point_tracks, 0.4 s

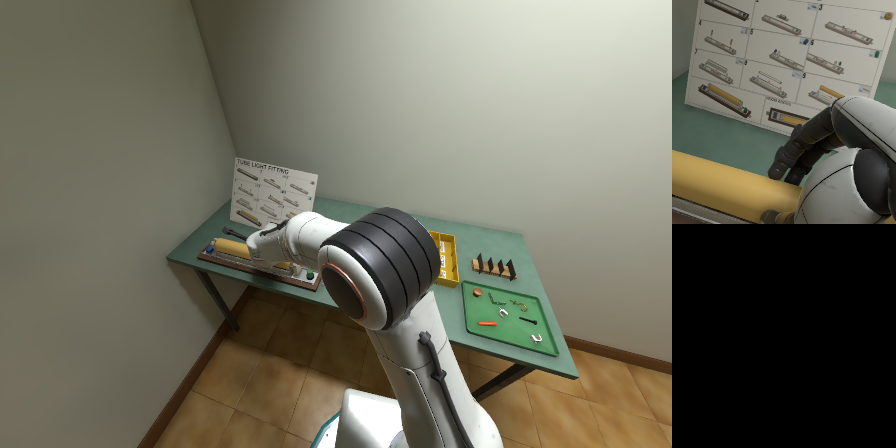R -280 100 863, -49 53 69, 30 -64 71, 32, tips 21 39 176, 34 91 177, 9 95 178, -14 61 80, -31 60 72. Base. Camera 751, 0 -75 -67
0: (268.8, 233.7, 0.780)
1: (255.3, 255.2, 0.844)
2: (262.8, 245.0, 0.881)
3: (0.021, 0.039, 0.176)
4: (0.034, 0.091, 0.177)
5: (0.009, 0.095, 0.178)
6: (-0.014, 0.061, 0.080)
7: (-0.031, 0.060, 0.072)
base: (0.000, 0.000, 0.000)

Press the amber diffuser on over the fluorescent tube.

0: (269.6, 235.7, 0.786)
1: (257.0, 255.5, 0.855)
2: (262.4, 248.2, 0.881)
3: (0.022, 0.069, 0.167)
4: (0.032, 0.080, 0.174)
5: (0.009, 0.078, 0.171)
6: (-0.015, 0.061, 0.080)
